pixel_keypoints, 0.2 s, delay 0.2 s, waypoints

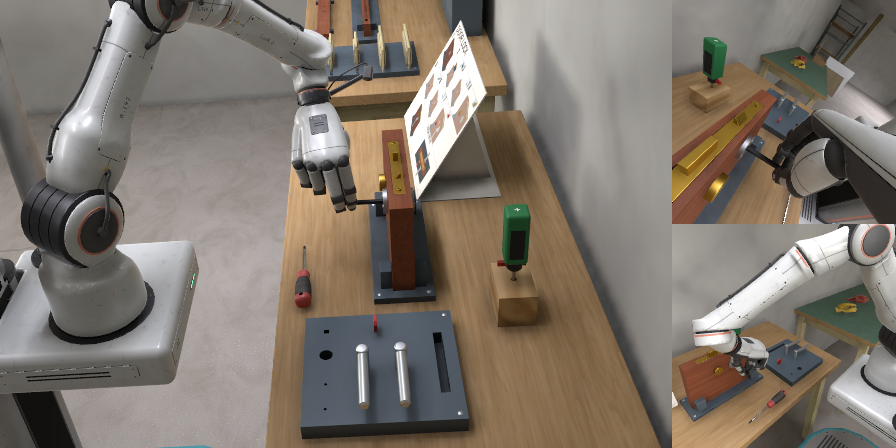R 17 -48 1561, 19 82 55, 4 55 -83, 2, tips 22 54 176, 33 78 177, 10 76 178, -15 61 79, -31 59 72. Base. Camera 1021, -8 -82 -57

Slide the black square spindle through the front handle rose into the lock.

R501384500512459498513465501t501525491i498489495m498485492r500500500l501500500 B500500500
